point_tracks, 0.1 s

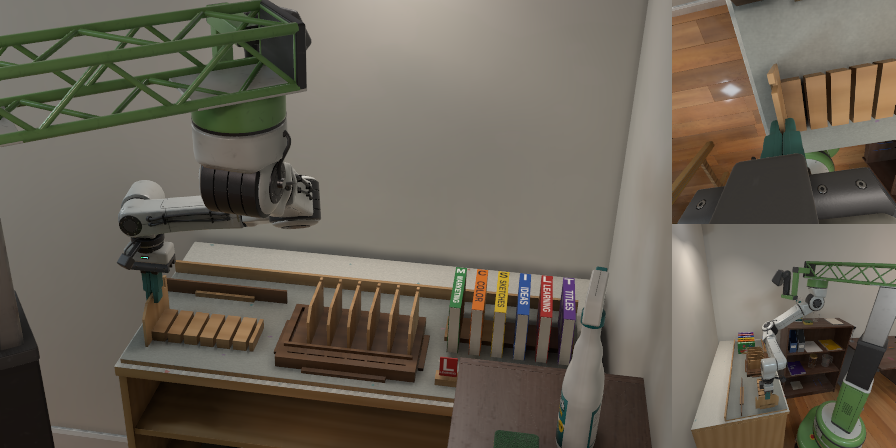R -390 152 2138, 1 88 48, 98 8 -17, 5. Base. Camera 1260, 0 -88 -48
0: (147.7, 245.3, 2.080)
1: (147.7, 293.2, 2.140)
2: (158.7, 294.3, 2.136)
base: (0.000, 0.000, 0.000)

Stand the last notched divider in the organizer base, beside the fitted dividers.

0: (147.4, 242.3, 2.077)
1: (148.5, 290.5, 2.136)
2: (157.4, 291.4, 2.133)
